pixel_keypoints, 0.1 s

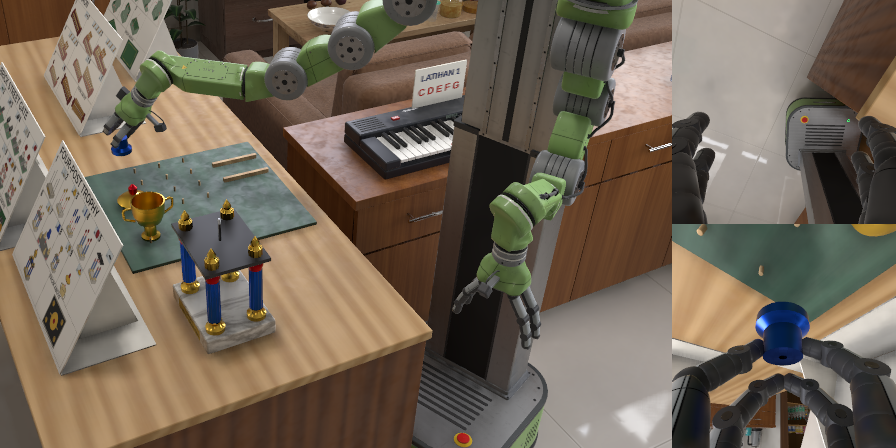R -553 -225 2124, -58 52 63, -37 52 -77, 27, tips 18 -22 146, 18 21 146, -18 5 146, -18 -6 146. L 301 181 1594, -4 81 58, -78 -39 49, 126, tips 18 74 147, 18 -74 147, -18 -74 147, -18 74 147. Base. Camera 1956, 4 -82 -58

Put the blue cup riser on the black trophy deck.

R301323487284363484276372489t500512495i500482493m500479489r500521489 L667567500625616500692667500 B500500500
